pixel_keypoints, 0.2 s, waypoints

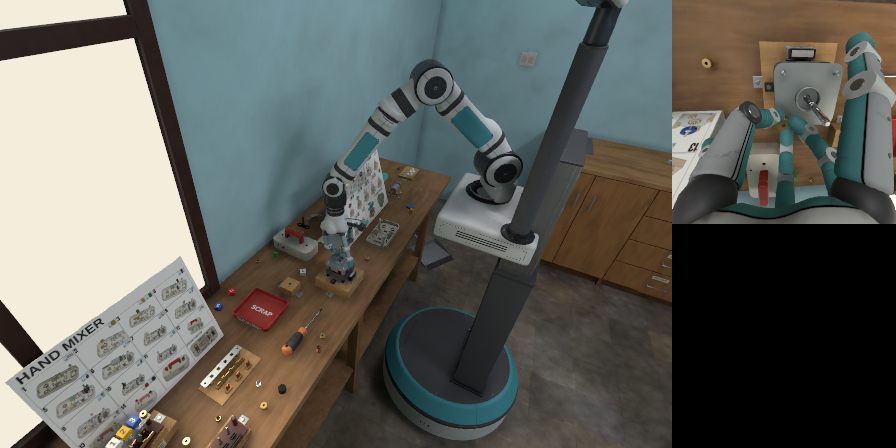R 5 91 1273, 4 87 50, -99 9 -8, 10, tips 0 -13 145, 97 -31 142, 11 6 145, -5 14 146, -99 -32 141. Base. Camera 958, 2 -80 -60

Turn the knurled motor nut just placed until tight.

R500492502506537498494536504t500530475i497501502m475483478r515472477l503501502 B500500500
